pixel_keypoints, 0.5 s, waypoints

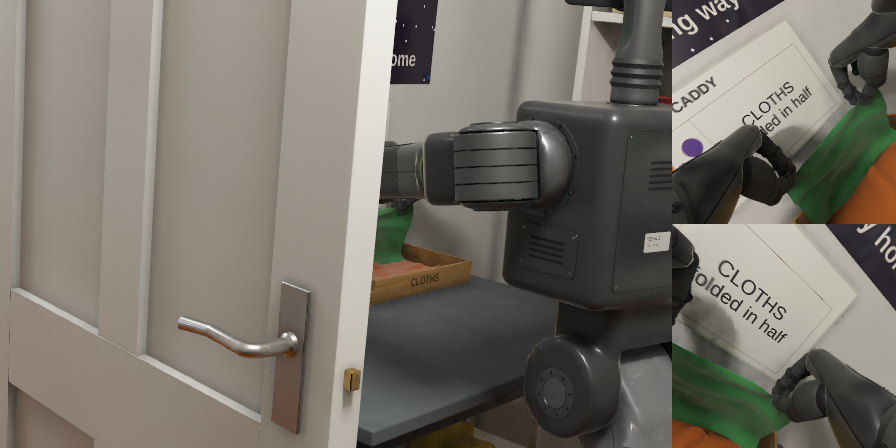R 130 -43 2221, -42 73 54, -54 -68 50, 0, tips 15 37 125, 24 48 125, 8 49 125, -10 43 56, -22 42 50. L 9 -25 2088, -30 73 62, 35 69 -64, 0, tips 15 -34 123, 23 -45 124, 6 -44 123, -10 -43 56, -22 -42 51. Base. Camera 537, 8 -98 -20

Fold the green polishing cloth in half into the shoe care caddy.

R596397494t503526489i497490495m497489494r499500500l500500500 L530405493t502480493i497509496m498507495r500500500l500500500 B500500500
